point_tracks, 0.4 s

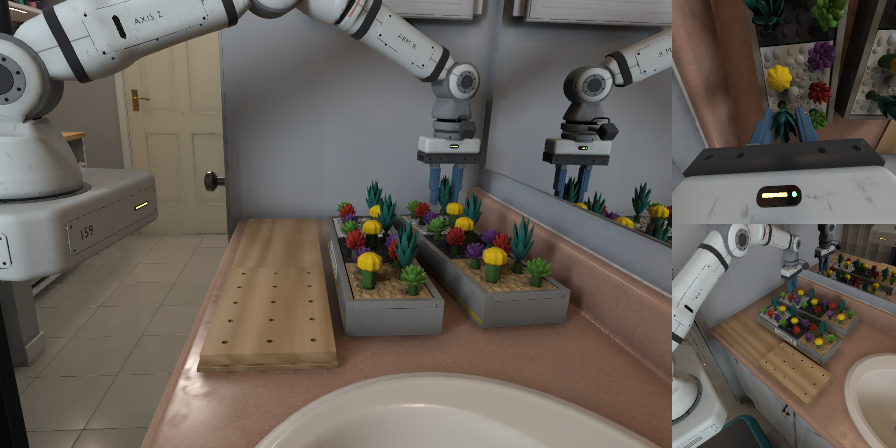R 217 -52 929, -3 96 29, -98 3 -18, 32. Base. Camera 302, 2 -96 -28
0: (448.8, 136.8, 0.894)
1: (455.0, 197.0, 0.933)
2: (430.8, 197.4, 0.924)
base: (0.000, 0.000, 0.000)

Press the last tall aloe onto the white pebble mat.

0: (448.5, 142.3, 0.898)
1: (447.6, 202.2, 0.934)
2: (437.6, 202.4, 0.930)
